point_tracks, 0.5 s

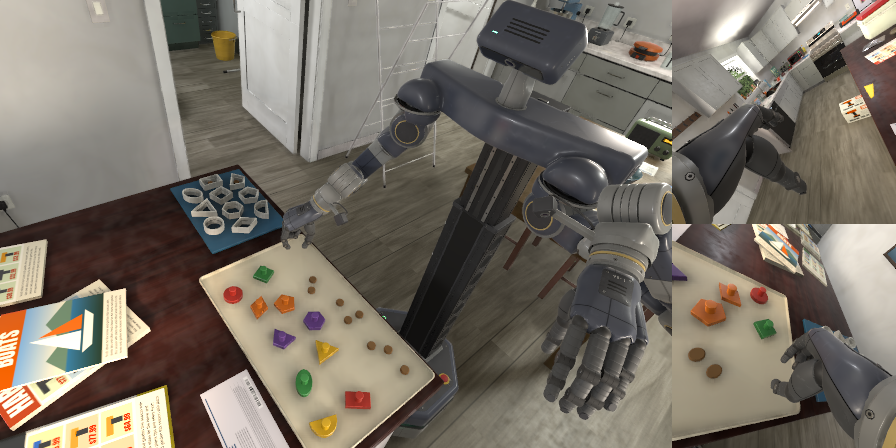R -110 58 1052, -13 73 67, -97 5 -24, 18, tips 15 24 125, 15 70 125, 6 44 74, -10 40 66, -21 39 60. L 269 177 468, -32 89 32, 41 -17 89, 96, tips 15 12 123, 21 -106 124, 4 -106 125, -13 -107 122, -28 -104 102. Base. Camera 821, 12 -73 -67
0: (298.1, 211.6, 0.972)
1: (302.0, 243.6, 1.057)
2: (288.6, 244.4, 1.048)
3: (0.015, 0.024, 0.125)
4: (0.015, 0.070, 0.125)
5: (0.006, 0.044, 0.074)
6: (-0.010, 0.040, 0.066)
7: (-0.021, 0.039, 0.060)
10: (605.5, 284.8, 0.430)
11: (548.2, 344.7, 0.520)
12: (557.6, 393.1, 0.416)
13: (0.015, 0.012, 0.123)
14: (0.021, -0.106, 0.124)
15: (0.004, -0.106, 0.125)
16: (-0.013, -0.107, 0.122)
17: (-0.028, -0.104, 0.102)
base: (0.000, 0.000, 0.000)

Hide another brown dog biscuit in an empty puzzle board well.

0: (316.6, 240.1, 0.939)
1: (318.4, 270.4, 1.025)
2: (305.1, 272.8, 1.012)
4: (0.014, 0.070, 0.125)
5: (0.006, 0.044, 0.073)
7: (-0.022, 0.039, 0.059)
10: (606.0, 285.4, 0.429)
11: (548.6, 345.3, 0.519)
12: (558.0, 393.9, 0.416)
